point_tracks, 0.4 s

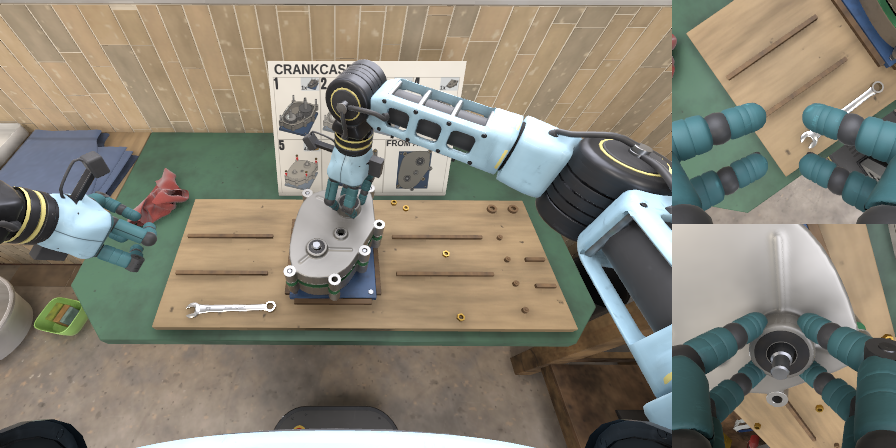R 25 -42 594, -2 62 79, 47 -69 55, 18, tips 19 -18 130, 19 16 130, -19 17 130, -19 -20 130. L -291 15 471, 29 16 94, 81 48 -33, 19, tips 19 18 109, 19 -18 109, -19 -18 109, -19 18 109. Base. Head 0 55. Camera 604, 0 -57 -82
0: (351.6, 151.2, 0.500)
1: (343.6, 207.7, 0.584)
2: (352.4, 194.7, 0.605)
3: (0.019, -0.018, 0.130)
4: (0.019, 0.016, 0.130)
5: (-0.019, 0.017, 0.130)
6: (-0.019, -0.020, 0.130)
10: (53.9, 219.8, 0.358)
11: (152.2, 239.5, 0.465)
12: (136.6, 226.8, 0.478)
13: (0.019, 0.018, 0.109)
14: (0.019, -0.018, 0.109)
15: (-0.019, -0.018, 0.109)
16: (-0.019, 0.018, 0.109)
base: (0.000, 0.000, 0.000)
head: (0.000, 0.961)

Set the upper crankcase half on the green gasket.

0: (352.0, 154.5, 0.507)
1: (345.4, 207.6, 0.595)
2: (350.7, 199.7, 0.608)
3: (0.018, 0.006, 0.118)
4: (0.022, -0.018, 0.110)
5: (-0.016, -0.019, 0.108)
6: (-0.016, 0.018, 0.106)
10: (53.7, 220.0, 0.357)
11: (152.1, 239.7, 0.464)
12: (136.5, 227.0, 0.477)
head: (0.002, 0.961)
